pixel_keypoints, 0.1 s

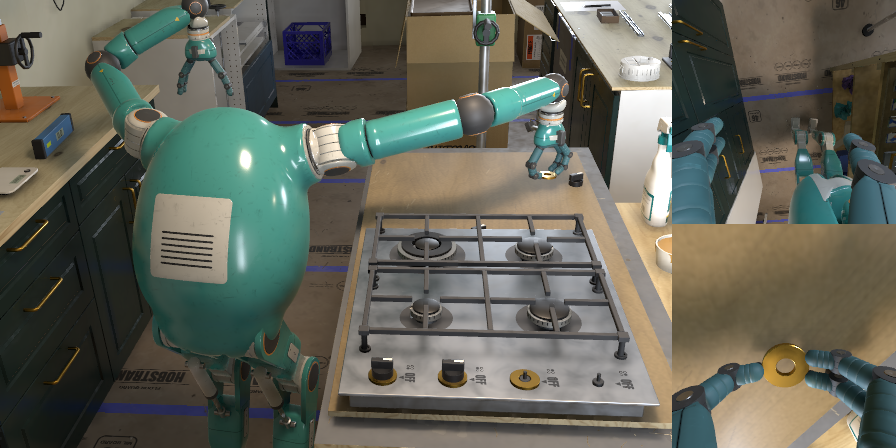R 545 -124 1999, 5 89 44, 84 -28 47, 39, tips 0 -28 129, 12 28 130, -12 28 130. L -371 -381 2195, 4 89 46, 96 8 -26, 126, tips 0 75 145, 12 -74 147, -12 -74 147. Base. Camera 868, -5 -89 -45

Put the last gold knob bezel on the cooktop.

R720351476710421479723415474t500509496i500492497m500492497 L364236500 B500500500
